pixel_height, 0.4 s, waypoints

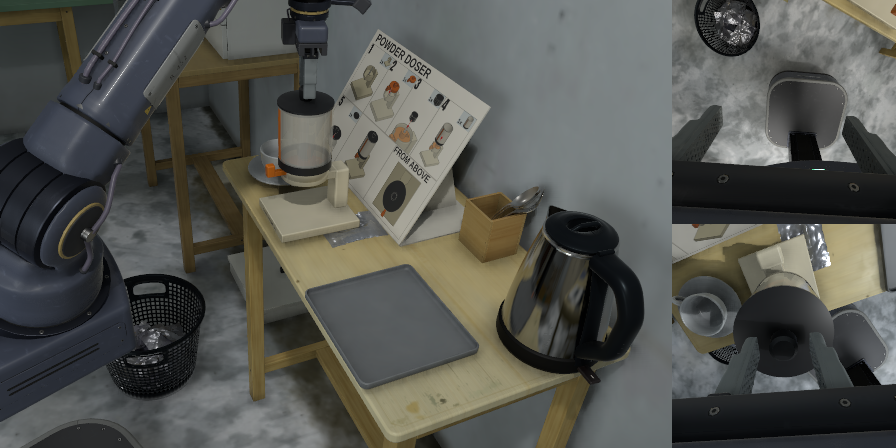R -27 463 1082, 0 100 -1, 16 -1 -99, 46. L -307 404 1101, 0 100 0, 70 0 -71, 110. Base. Camera 742, 3 57 82, 100 -5 0

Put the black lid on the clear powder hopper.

R290066328500500500500 L143040338500500500500 B500500501
